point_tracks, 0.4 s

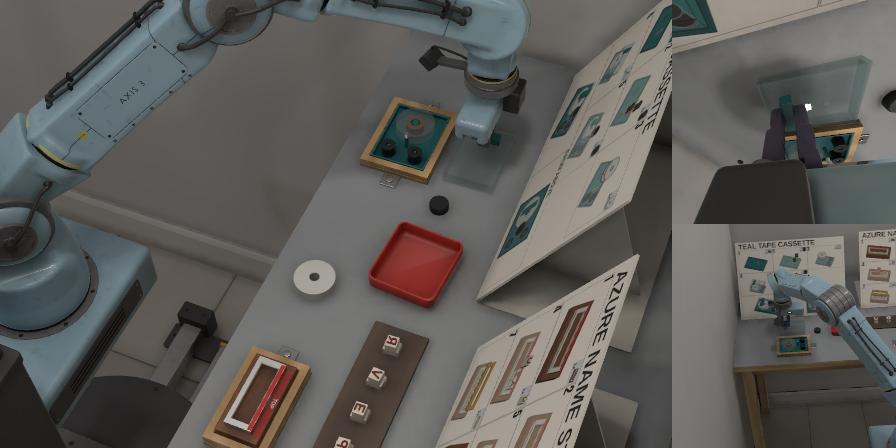R 204 -127 1505, 6 62 78, -40 73 -55, 11. Camera 1146, -6 -62 -78
0: (491.1, 63.7, 1.411)
1: (490.9, 120.9, 1.514)
2: (483.3, 136.7, 1.497)

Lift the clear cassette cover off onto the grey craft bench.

0: (491.1, 63.4, 1.411)
1: (492.7, 117.0, 1.518)
2: (481.5, 140.4, 1.493)
